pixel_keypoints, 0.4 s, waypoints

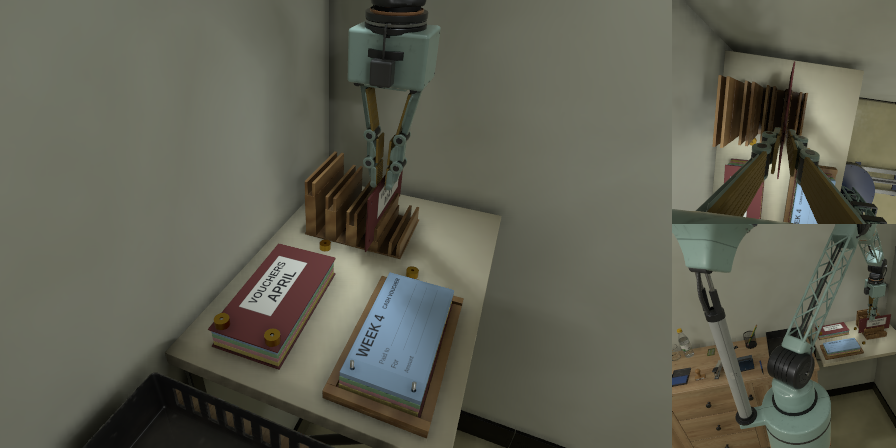R 85 -89 775, -1 82 57, 92 23 -32, 13. Camera 510, 1 -82 -57

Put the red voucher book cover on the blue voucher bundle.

R552325500541422497552425503
